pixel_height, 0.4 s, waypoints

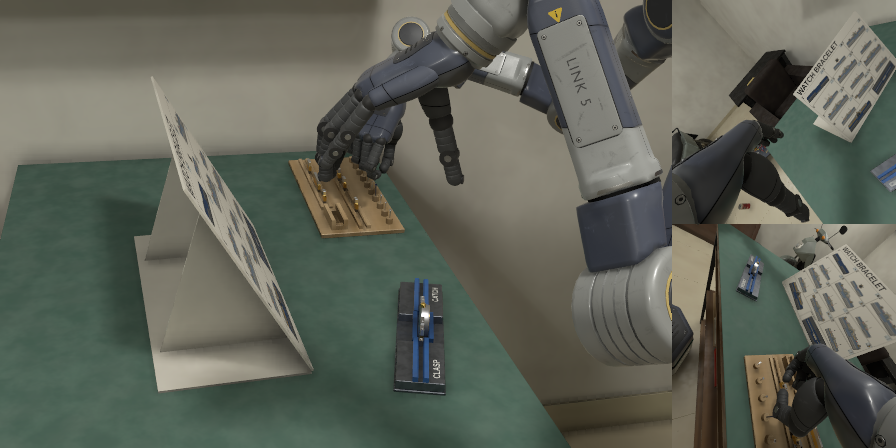R 92 607 1431, -4 100 1, -47 -1 -88, 3, tips 17 34 106, 18 60 108, 6 43 74, -10 40 66, -22 39 60. L 65 334 811, 0 100 0, 99 0 -16, 96, tips 15 12 123, 21 -106 124, 4 -106 125, -13 -107 122, -28 -104 102. Base. Camera 676, 1 44 90, 100 -3 0

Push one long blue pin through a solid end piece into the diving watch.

R374176053501518499499t500500499i500500500m500501500r500500499l501500499 L392166342 B500500500
